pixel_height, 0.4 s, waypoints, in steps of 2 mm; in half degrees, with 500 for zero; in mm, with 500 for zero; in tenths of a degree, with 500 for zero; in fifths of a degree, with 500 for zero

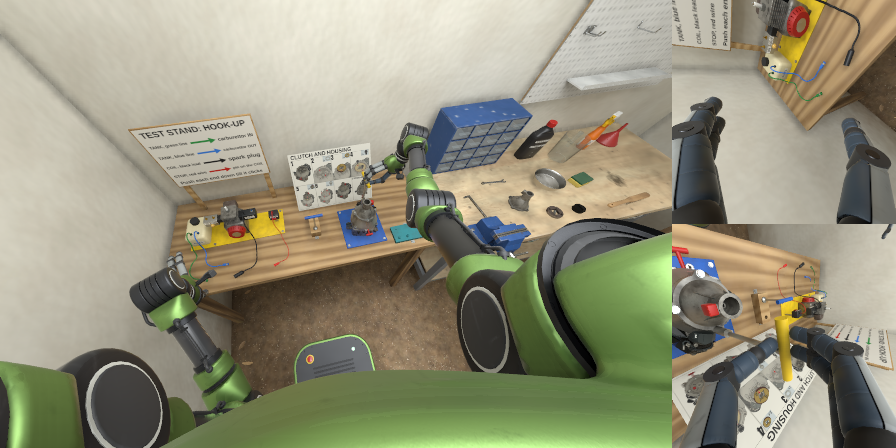R 137 690 638, -78 59 -20, -57 -81 -15, 13, tips 0 -16 145, 12 14 147, -12 14 147. L -458 685 233, -46 65 61, 39 76 -51, 126, tips 0 75 145, 12 -74 147, -12 -74 147. Base. Head -12 58. Camera 1833, 0 85 53, 100 0 0

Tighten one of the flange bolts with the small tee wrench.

R367180570500505500487t500515493i500487495m500486495 L190275574500500500500 B500500500
